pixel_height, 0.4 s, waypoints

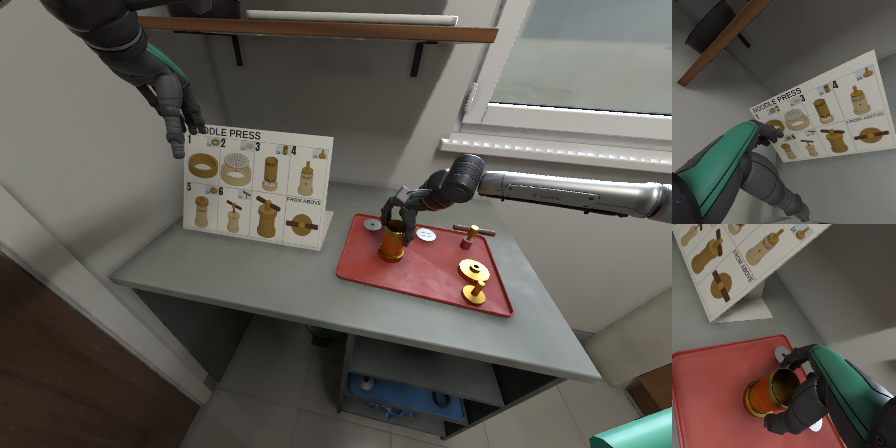R 164 364 430, 0 100 0, -37 0 93, 71, tips 15 4 124, 24 89 126, 6 89 126, -10 40 66, -21 39 59. L -243 133 385, 0 100 0, 21 0 -98, 96, tips 15 12 123, 21 -106 124, 4 -106 125, -13 -107 122, -28 -104 102. Base. Camera 451, 2 63 78, 100 -3 0

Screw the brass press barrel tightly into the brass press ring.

R395230087500504501489t500505500i500496500m500494500r500500500l501500499 L188137318 B500500500
